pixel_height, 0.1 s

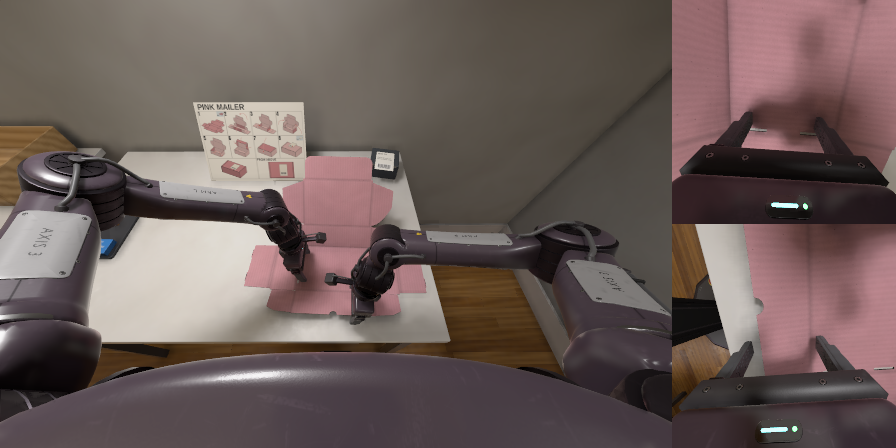R 51 658 191, -15 99 0, 3 1 100, 90. L -102 673 319, 16 99 -1, -4 0 -100, 89. Base. Head 0 54. Camera 689, 0 81 58, 100 0 0

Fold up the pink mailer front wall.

R352300020500500500500 L305265004500500499501 B500500500
